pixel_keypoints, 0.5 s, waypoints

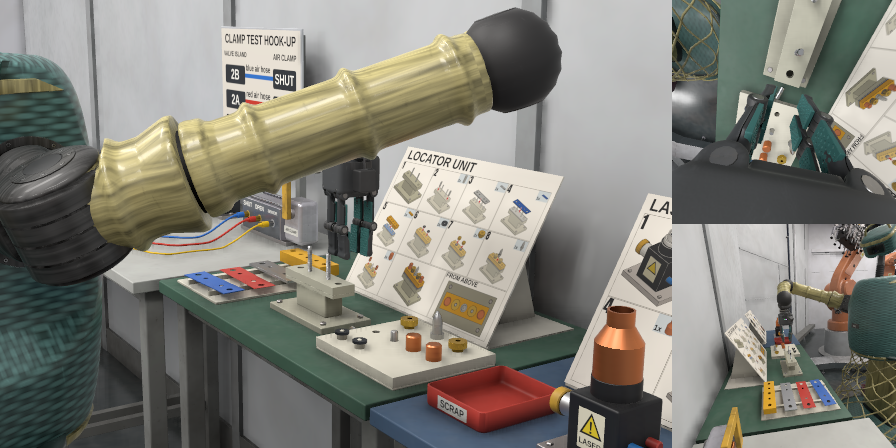R 23 33 1592, -1 98 21, 84 -11 53, 30. Camera 520, 0 -98 -21

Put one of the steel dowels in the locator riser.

R533473476519585477545579477
